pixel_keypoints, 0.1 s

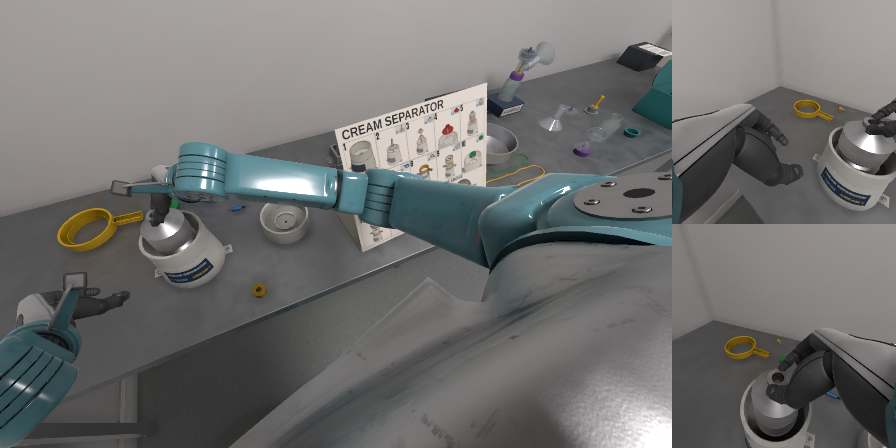R -345 -22 516, -56 66 50, -40 -75 53, 14, tips 17 26 124, 16 67 125, 7 45 63. L -372 114 435, 7 -2 100, 99 10 -7, 22, tips 15 -21 124, 15 -73 126, 6 -43 74. Base. Head -39 54. Camera 590, 0 -59 -80

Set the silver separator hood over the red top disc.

R342421528325494532324484517t501516495i501484495m500500500 L176648500283606499257602500t499500500i500500500m500500500 B500500500
